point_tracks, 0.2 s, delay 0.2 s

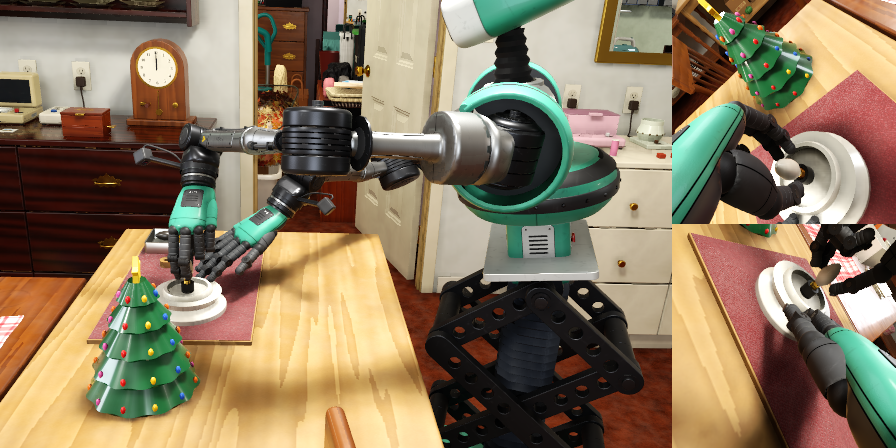R -159 102 1225, -14 92 37, -78 13 -61, 29, tips 56 104 74, 26 144 96, 5 154 102, -18 145 97, -40 123 85. L -257 73 1098, -4 94 35, 0 -35 94, 29, tips 15 -25 124, 23 -68 125, 6 -69 125, -10 -40 66, -22 -39 59. Base. Camera 545, 4 -94 -34
0: (257.7, 218.6, 1.181)
1: (262.8, 274.1, 1.240)
2: (240.6, 278.8, 1.210)
3: (0.056, 0.104, 0.074)
4: (0.026, 0.144, 0.096)
5: (0.005, 0.154, 0.102)
6: (-0.018, 0.145, 0.097)
7: (-0.040, 0.123, 0.085)
10: (181.6, 199.0, 1.057)
11: (187.9, 259.9, 1.121)
12: (181.8, 271.5, 1.076)
13: (0.015, -0.025, 0.124)
14: (0.023, -0.068, 0.125)
15: (0.006, -0.069, 0.125)
16: (-0.010, -0.040, 0.066)
17: (-0.022, -0.039, 0.059)
base: (0.000, 0.000, 0.000)

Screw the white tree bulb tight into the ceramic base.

0: (255.4, 223.7, 1.182)
1: (260.5, 278.6, 1.240)
2: (245.3, 282.8, 1.220)
3: (0.055, 0.104, 0.074)
4: (0.027, 0.144, 0.096)
5: (0.008, 0.137, 0.117)
7: (-0.040, 0.123, 0.084)
10: (181.0, 198.6, 1.057)
11: (180.4, 260.0, 1.118)
12: (188.6, 270.7, 1.078)
15: (0.006, -0.068, 0.125)
